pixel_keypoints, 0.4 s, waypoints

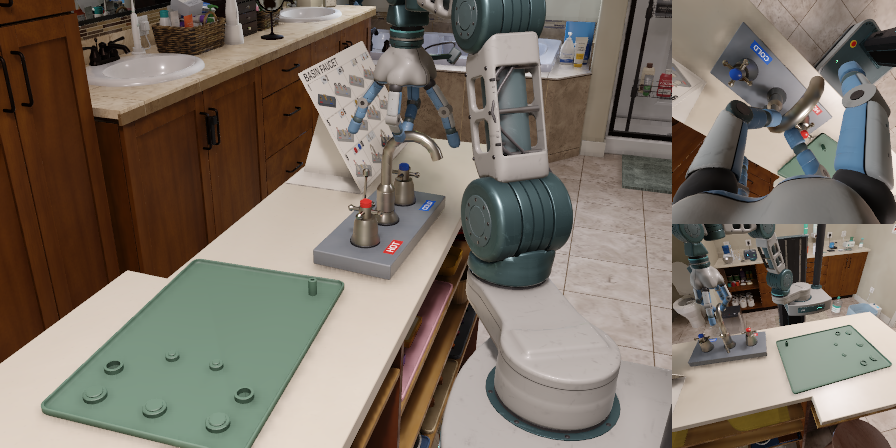R 122 -167 1221, 0 90 43, -42 39 -82, 12, tips 0 -18 154, 97 0 156, 0 14 153, -97 0 156. Base. Camera 589, -1 -90 -43

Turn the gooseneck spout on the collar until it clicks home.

R568265502567361497563365505t500516491i500500500m500475483r500500500 B500500500
